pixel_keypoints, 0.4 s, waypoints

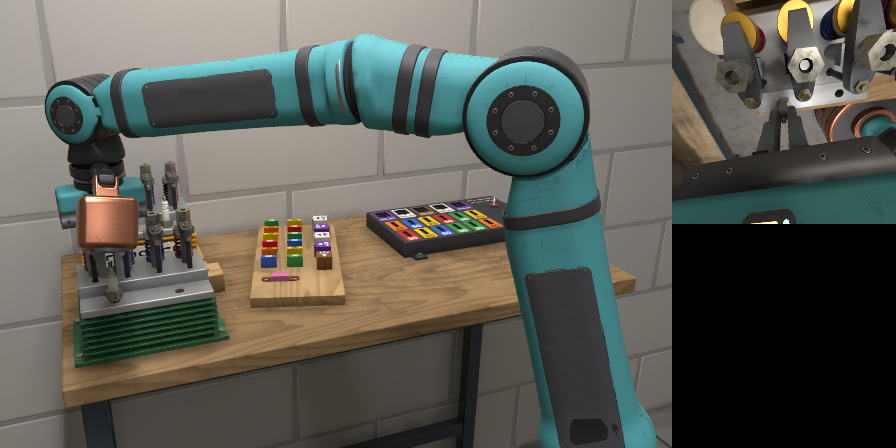R -318 60 957, 1 94 35, 90 -16 40, 11. Base. Camera 531, 0 -94 -35

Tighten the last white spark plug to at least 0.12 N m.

R264442501270561511281564489 B500500500
